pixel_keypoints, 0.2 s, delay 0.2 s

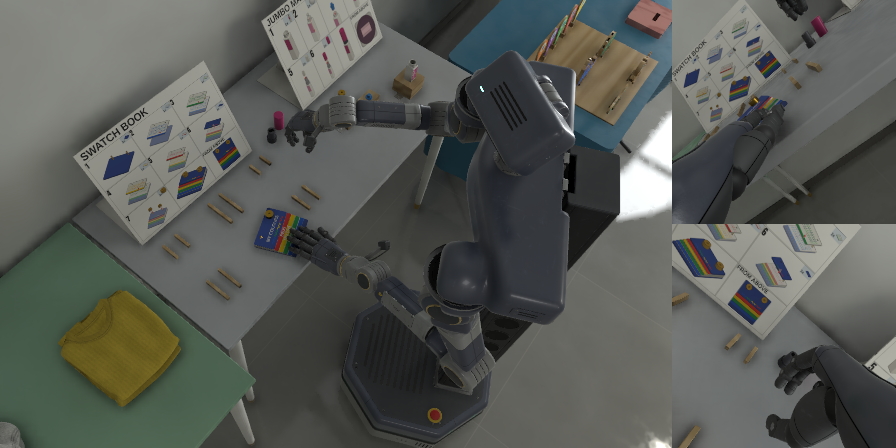R -96 -220 1655, -5 50 86, -82 -52 25, 31, tips 15 24 124, 24 70 125, 7 70 125, -10 40 66, -22 39 60. L -43 95 1638, -31 28 91, 70 71 2, 30, tips 55 -104 74, 27 -143 97, 4 -155 100, -18 -146 96, -40 -123 85. Base. Camera 2226, 5 -50 -87

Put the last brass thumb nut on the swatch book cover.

R479302529486354527471337529t500500500i500500500m500500500r500500500l500500500 L495538509490563507480551509t500500500i500501502m496530524r501506506l500500500 B500500500
